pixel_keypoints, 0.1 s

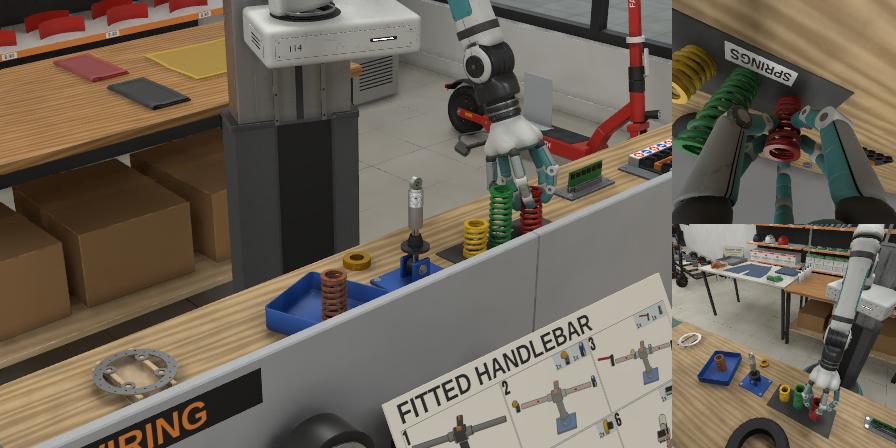R 343 -44 1978, 30 95 10, 95 -31 6, 34, tips 0 -25 146, 25 -8 146, 14 20 146, -16 21 146, -24 -8 146. Camera 878, -2 -91 -42

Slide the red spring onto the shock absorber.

R673336492682438492703428492t500524486i466510477m481473478r520473479l532511478
